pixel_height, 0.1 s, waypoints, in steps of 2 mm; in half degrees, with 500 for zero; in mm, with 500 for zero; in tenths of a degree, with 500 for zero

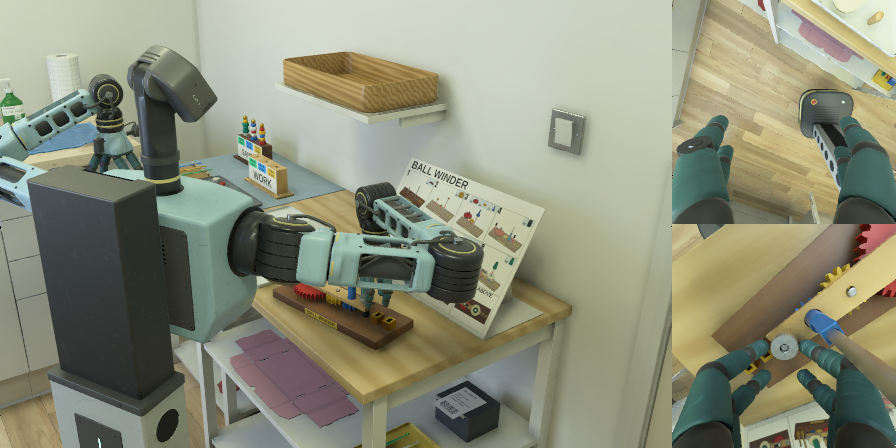R 85 747 1338, 1 100 0, -13 0 99, 30, tips 19 -23 131, 19 23 131, -19 23 131, -19 -23 131. L -504 574 1545, 0 100 0, 88 0 -47, 112, tips 19 66 131, 19 -66 131, -19 -66 131, -19 66 131. Base. Camera 1620, 0 40 92, 100 0 0

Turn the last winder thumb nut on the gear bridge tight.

R374295436500500500499t500500500i500500500m500500500r500500500 L117185523500500500500 B500499500
